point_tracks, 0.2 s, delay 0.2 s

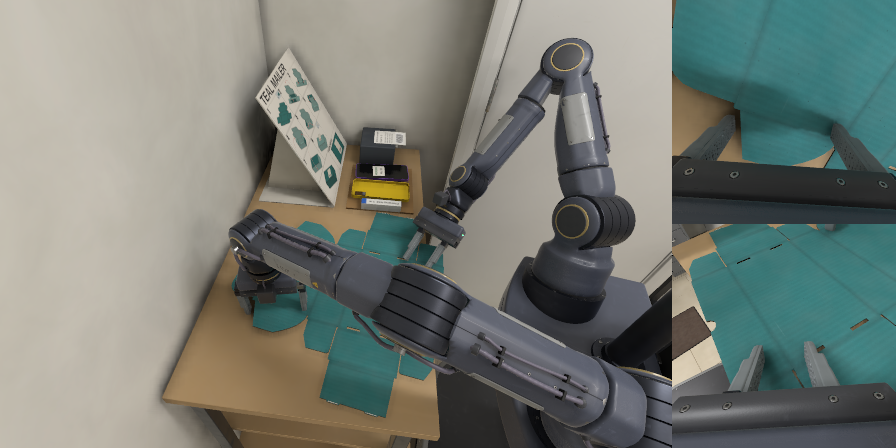R 195 89 858, -53 84 3, -72 -48 50, 45. L -130 177 771, 4 71 70, 100 -7 1, 110. Base. Camera 680, 0 -72 -70
0: (443.6, 218.0, 0.854)
1: (428.0, 267.5, 0.841)
2: (405.2, 253.1, 0.874)
10: (265.0, 270.5, 0.687)
11: (305.0, 302.9, 0.772)
12: (244.8, 307.0, 0.770)
base: (0.000, 0.000, 0.000)

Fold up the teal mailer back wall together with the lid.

0: (443.0, 220.6, 0.857)
1: (427.1, 270.0, 0.849)
2: (404.8, 255.4, 0.881)
10: (270.2, 270.0, 0.687)
11: (309.8, 302.4, 0.772)
12: (249.6, 306.6, 0.771)
